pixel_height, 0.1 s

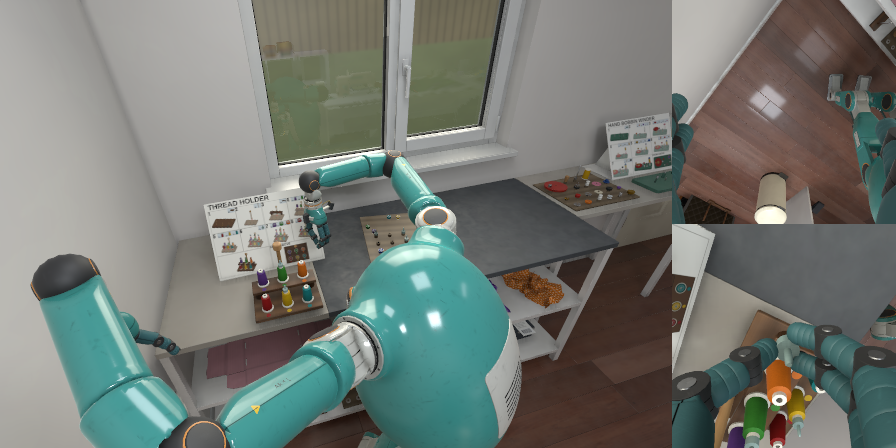R -101 714 955, 3 100 -3, 71 -4 -70, 6, tips 0 -12 145, 12 10 147, -12 11 146. L -383 534 340, 0 100 0, 60 0 80, 126, tips 0 75 145, 12 -74 147, -12 -74 147. Base. Camera 892, -3 56 83, 100 6 0

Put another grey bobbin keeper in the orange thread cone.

R305246184500493500494t500512495i500490496m500491496 L133378358500500500500 B500500500
